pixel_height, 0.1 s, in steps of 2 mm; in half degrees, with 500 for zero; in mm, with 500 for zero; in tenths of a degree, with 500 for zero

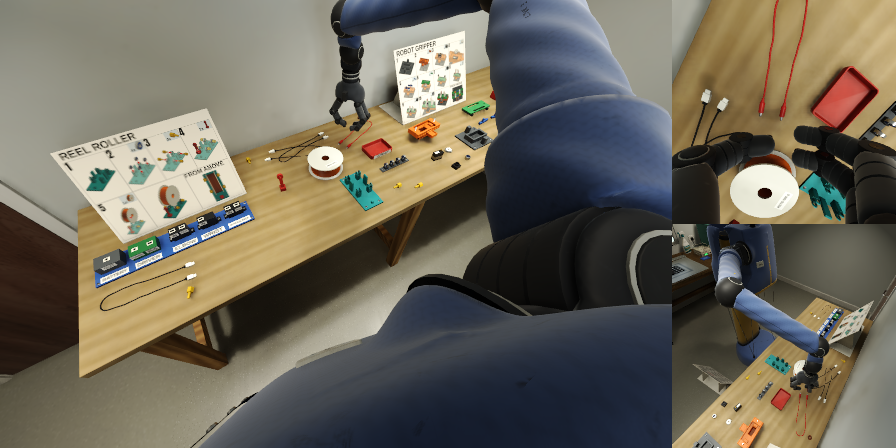R 50 604 898, 0 100 -6, 89 -3 -45, 20, tips 0 -22 159, 15 20 160, -15 20 160. Base. Camera 1560, 0 82 57, 100 0 0

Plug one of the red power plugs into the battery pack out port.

R350128465503496501501t500500499i500500500m500500499 B500500500
